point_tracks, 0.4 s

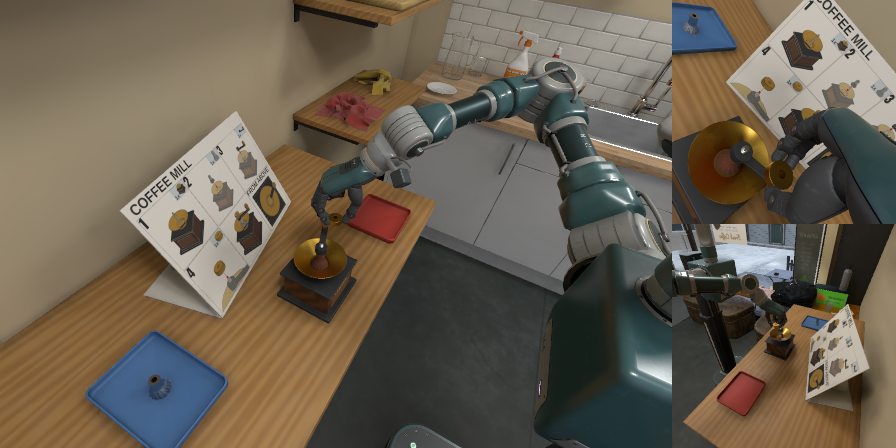R 0 -13 712, -10 73 68, -99 -7 -7, 23, tips 15 28 124, 23 65 125, 6 66 125, -10 43 56, -22 42 51. Base. Camera 675, 9 -73 -68
0: (341.5, 168.3, 0.631)
1: (345.2, 217.3, 0.714)
2: (324.8, 215.9, 0.711)
3: (0.015, 0.028, 0.124)
4: (0.023, 0.065, 0.125)
5: (0.006, 0.066, 0.125)
6: (-0.010, 0.043, 0.056)
7: (-0.022, 0.042, 0.051)
base: (0.000, 0.000, 0.000)

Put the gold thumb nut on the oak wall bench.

0: (362.2, 167.6, 0.709)
1: (360.5, 212.1, 0.790)
2: (348.7, 210.1, 0.792)
3: (0.016, 0.040, 0.120)
4: (0.022, 0.059, 0.124)
5: (0.006, 0.060, 0.123)
6: (-0.010, 0.044, 0.055)
7: (-0.021, 0.041, 0.052)
